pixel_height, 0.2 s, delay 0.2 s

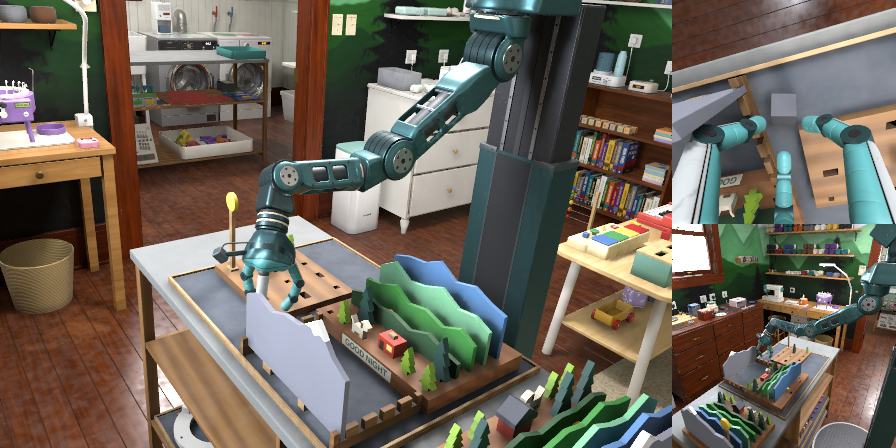R -92 578 953, 0 100 0, 14 0 99, 49, tips 0 -33 152, 28 16 152, -29 17 152. Base. Camera 645, 3 39 92, 100 -6 0

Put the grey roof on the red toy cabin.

R267314047499500500501t500500500i500500500m500500500 B500500500
